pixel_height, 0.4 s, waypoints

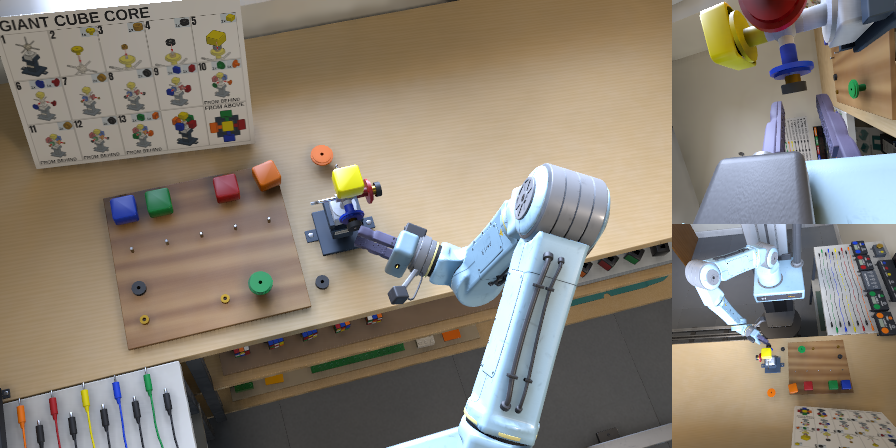R 120 1173 489, -94 -4 35, -5 100 -2, 33. Base. Camera 1336, 6 92 40, 100 -6 0

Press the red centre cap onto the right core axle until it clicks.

R322239186497487452517 B500500500
